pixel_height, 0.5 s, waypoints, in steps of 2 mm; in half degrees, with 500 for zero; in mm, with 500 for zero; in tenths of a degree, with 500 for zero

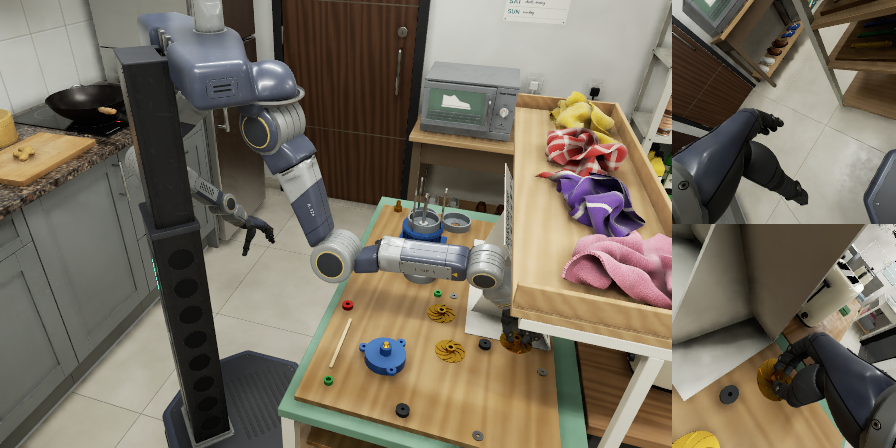R 404 763 772, 1 100 0, 99 0 12, 13, tips 15 33 124, 24 61 125, 6 60 125, -10 41 58, -22 41 53. L -254 986 1419, 0 100 0, -71 0 -70, 96, tips 15 12 123, 21 -106 124, 4 -106 125, -13 -107 122, -28 -104 102. Base. Camera 1655, 1 53 85, 100 -2 0

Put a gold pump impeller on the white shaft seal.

R481299484500498500488t501508498i499496499m500496498r500500500l501500500 L258245335 B500500500
